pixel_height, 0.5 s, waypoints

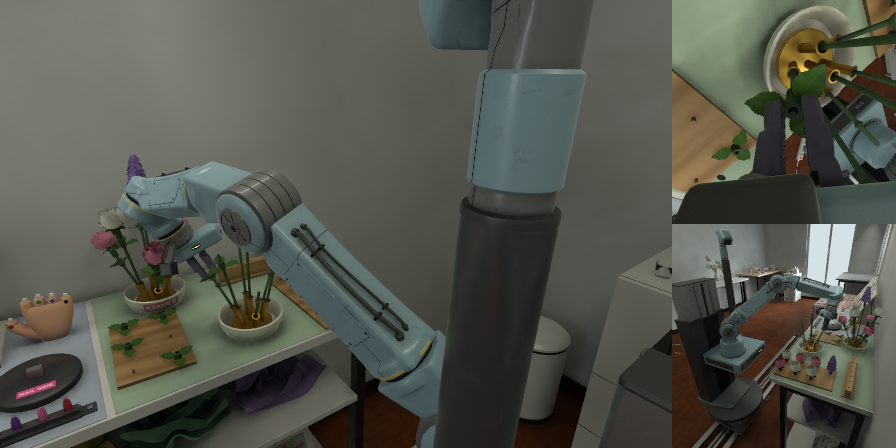R -279 400 785, 42 89 19, 87 -46 20, 13. Base. Camera 534, 0 35 94, 100 0 0

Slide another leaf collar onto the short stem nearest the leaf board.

R208277120500500500487 B500500500
